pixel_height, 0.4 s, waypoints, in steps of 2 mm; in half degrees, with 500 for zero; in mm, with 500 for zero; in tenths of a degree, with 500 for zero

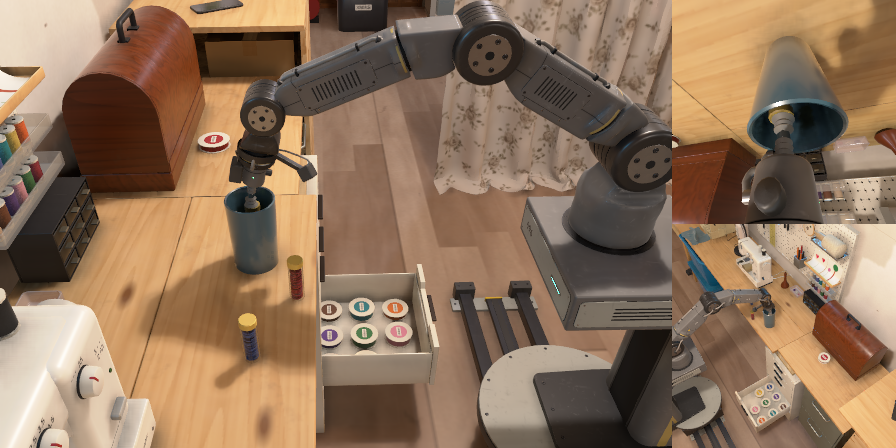R -163 602 865, -23 97 2, 1 3 -100, 0. Base. Camera 1470, -1 60 80, 100 1 0

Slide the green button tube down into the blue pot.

R249217421502500500500 B500500500
